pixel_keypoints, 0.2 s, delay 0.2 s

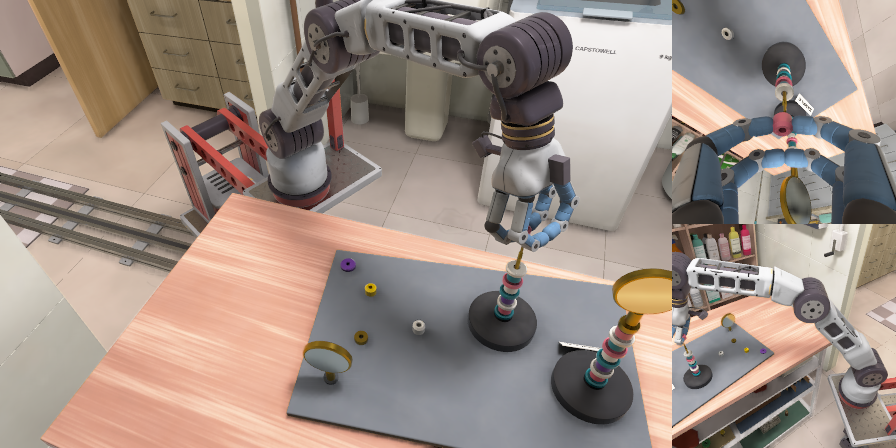R 270 21 683, 24 83 50, 82 -45 35, 15, tips 18 -16 131, 18 15 131, -18 6 127, -18 -6 127. Base. Camera 1607, -7 -70 -71

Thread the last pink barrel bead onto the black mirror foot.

R695408497695531500705520492t500509496i500486493m500495497r500505497 B500500500
